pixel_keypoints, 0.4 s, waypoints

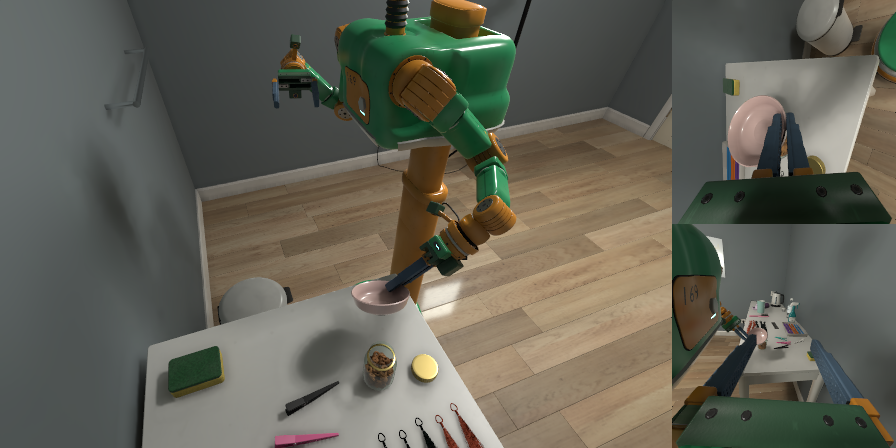R -91 -283 791, 12 72 -68, -99 7 -11, 80. L 116 123 680, -68 60 42, 63 18 76, 6. Camera 669, -1 -74 -68

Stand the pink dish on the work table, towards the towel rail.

R458284500 L601550551553577565549582572
